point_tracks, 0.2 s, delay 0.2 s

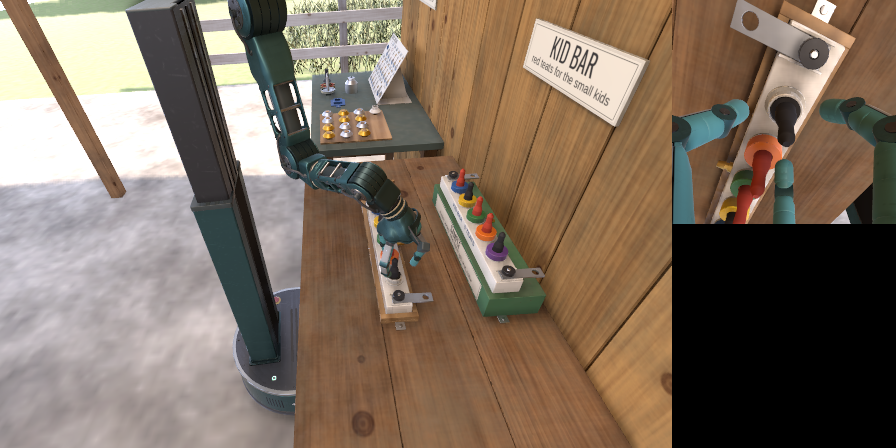R 148 91 869, 5 77 64, -100 0 9, 68, tips 0 -42 152, 37 21 153, -36 21 152. Base. Camera 747, -5 -77 -64
0: (398.0, 222.3, 0.793)
1: (413.2, 259.9, 0.865)
2: (377.1, 259.5, 0.873)
3: (0.000, -0.042, 0.152)
4: (0.037, 0.021, 0.153)
5: (-0.036, 0.021, 0.152)
base: (0.000, 0.000, 0.000)

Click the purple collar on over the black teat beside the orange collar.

0: (396.9, 190.4, 0.785)
1: (412.3, 230.1, 0.860)
2: (375.3, 232.0, 0.862)
3: (0.000, -0.044, 0.152)
4: (0.038, 0.022, 0.153)
5: (-0.037, 0.021, 0.152)
